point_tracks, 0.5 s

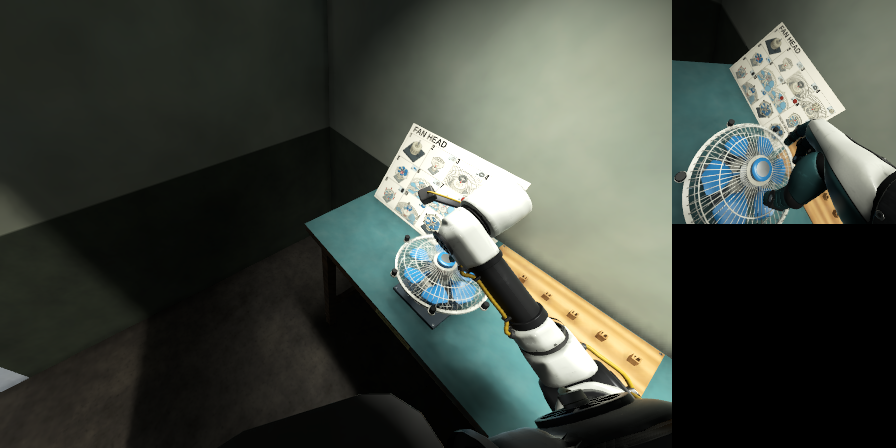R 272 40 621, 1 71 70, 42 -64 65, 51, tips 15 2 125, 15 91 125, 6 43 74, -10 40 66, -22 39 59. Base. Head -15 46. Camera 708, 0 -69 -72
0: (473.5, 199.9, 0.537)
1: (453.0, 251.9, 0.599)
2: (457.3, 230.6, 0.644)
3: (0.015, 0.002, 0.125)
4: (0.015, 0.091, 0.125)
5: (0.006, 0.043, 0.074)
6: (-0.010, 0.040, 0.066)
7: (-0.022, 0.039, 0.059)
base: (0.000, 0.000, 0.000)
head: (-0.262, 0.802)

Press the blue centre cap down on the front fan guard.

done
